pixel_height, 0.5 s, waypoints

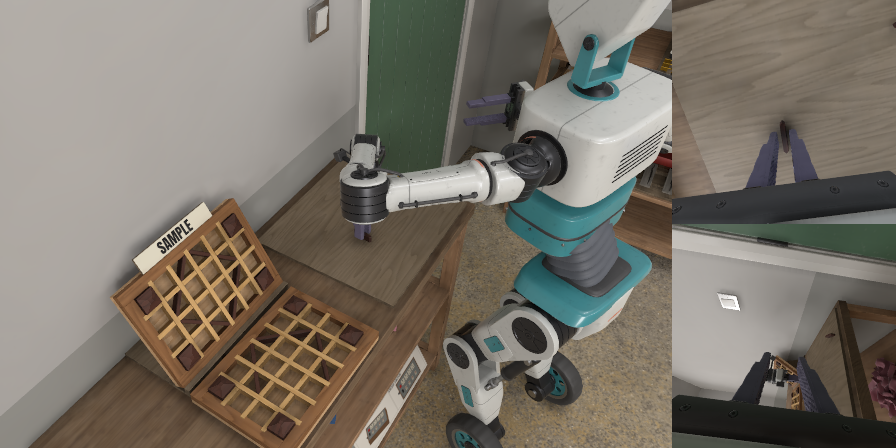R 368 875 1386, -97 0 -24, 0 100 0, 45. L 67 1035 1085, 0 100 0, 62 0 79, 19. Base. Camera 1070, 0 68 73, 100 0 0

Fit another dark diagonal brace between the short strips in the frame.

R470112195500500500500 L362230034500500500481 B500500500
